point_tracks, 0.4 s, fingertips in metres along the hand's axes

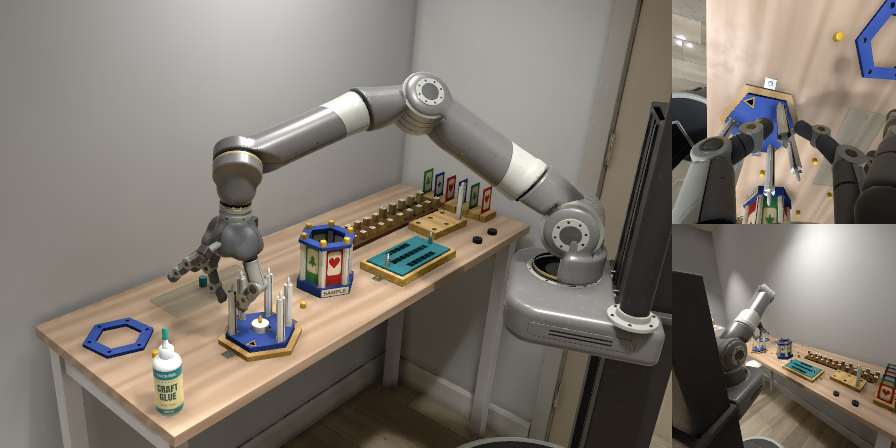R -204 142 1347, -10 90 43, -85 -30 42, 27, tips 0 -26 176, 30 123 158, 0 24 178, -30 121 160. Base. Camera 788, 4 -91 -40
0: (233.2, 241.3, 1.295)
1: (240.4, 299.7, 1.337)
2: (221.5, 291.4, 1.357)
3 thumb: (0.000, -0.026, 0.176)
4 index: (0.030, 0.123, 0.158)
5 middle: (0.000, 0.024, 0.178)
6 ring: (-0.030, 0.121, 0.160)
base: (0.000, 0.000, 0.000)

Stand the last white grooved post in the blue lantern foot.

0: (233.7, 222.4, 1.281)
1: (241.1, 282.1, 1.323)
2: (221.7, 273.8, 1.343)
4 index: (0.030, 0.124, 0.158)
6 ring: (-0.030, 0.125, 0.157)
